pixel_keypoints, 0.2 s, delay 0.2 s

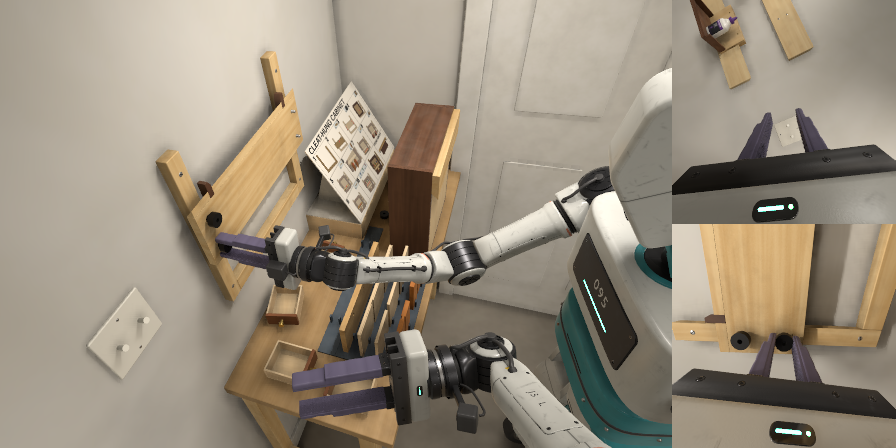R -232 45 900, -93 -17 32, 7 77 63, 30. L -42 232 580, -99 16 -1, -14 -87 -48, 44. Base. Camera 1040, -11 -70 -70

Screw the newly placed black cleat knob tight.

R440546499388516504391542493 L555731499 B500500500
